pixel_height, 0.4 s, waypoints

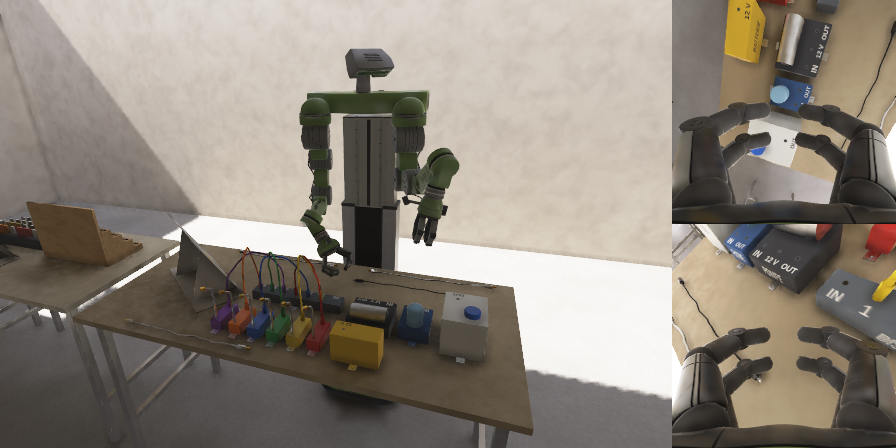R 4 742 1316, 49 66 -57, -87 28 -42, 26, tips 19 -21 131, 18 21 131, -18 21 131, -18 -21 131. L 246 514 1078, -24 96 -13, 11 16 98, 27, tips 18 21 131, 18 -21 131, -18 -22 130, -18 21 131. Base. Camera 827, -1 38 93, 100 3 0

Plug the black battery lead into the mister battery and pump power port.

R346268085531463524499i500500500m500500500r500500500 L448255237511521464499i500500500m500500500r500500500 B500500500
